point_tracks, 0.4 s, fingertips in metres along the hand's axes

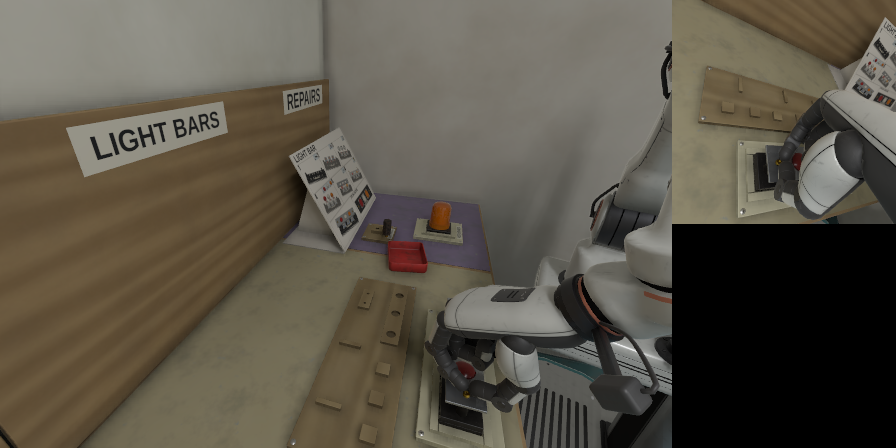R 180 229 437, 0 90 45, -66 -33 67, 0, tips 19 55 155, 26 75 157, 10 64 90, -14 60 79, -31 60 72. Base. Camera 471, 0 -89 -45
0: (484.2, 323.8, 0.384)
1: (472.7, 394.7, 0.430)
2: (459.1, 384.7, 0.444)
3 thumb: (0.019, 0.055, 0.155)
4 index: (0.026, 0.075, 0.157)
5 middle: (0.010, 0.064, 0.090)
6 ring: (-0.014, 0.060, 0.079)
7 little: (-0.031, 0.060, 0.072)
base: (0.000, 0.000, 0.000)

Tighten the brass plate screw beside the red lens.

0: (483.6, 324.5, 0.384)
1: (475.0, 396.8, 0.428)
2: (457.2, 383.9, 0.446)
3 thumb: (0.022, 0.044, 0.156)
4 index: (0.025, 0.086, 0.157)
5 middle: (0.010, 0.063, 0.095)
6 ring: (-0.014, 0.058, 0.082)
7 little: (-0.030, 0.058, 0.077)
